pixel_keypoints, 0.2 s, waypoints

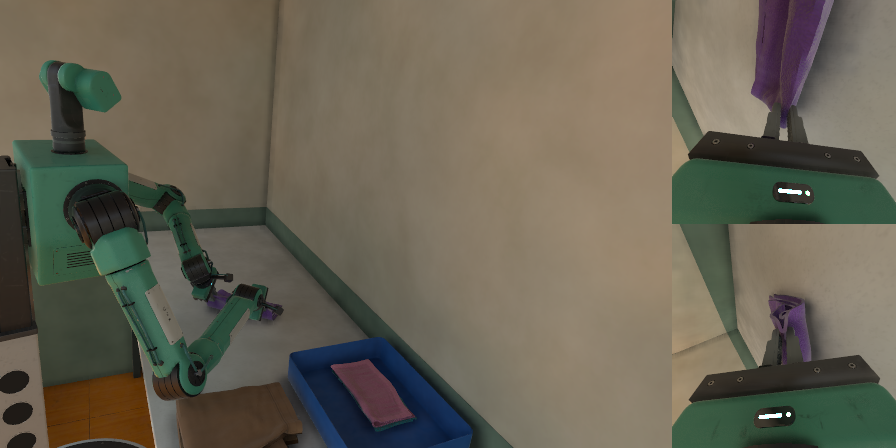R -251 284 1665, 9 30 95, -20 94 -28, 8. L -433 253 1695, 4 55 83, -22 82 -53, 11. Base. Camera 889, 11 -94 -32

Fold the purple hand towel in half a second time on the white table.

R418613500427621498426629498 L367587497375613500377606497 B500500500
